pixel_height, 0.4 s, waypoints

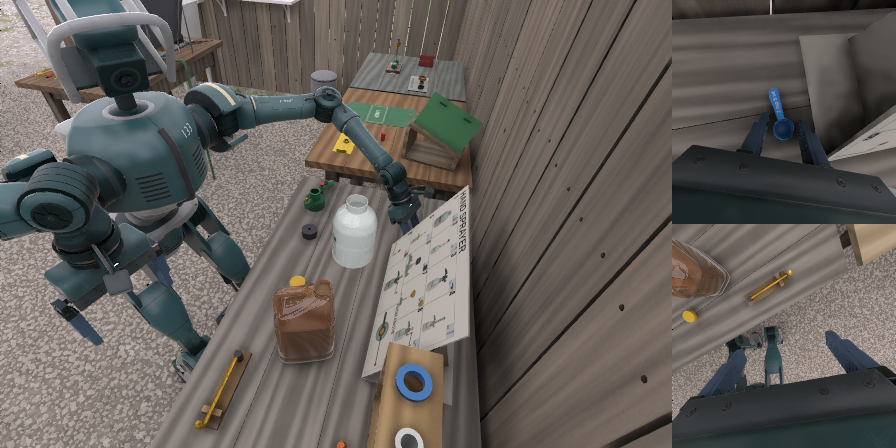R -296 450 296, 0 100 0, -51 0 -86, 110. L 264 726 746, 40 86 -30, -59 -1 -81, 40. Base. Camera 746, 2 68 74, 100 -3 0

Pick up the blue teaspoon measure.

L413236014 B500500500
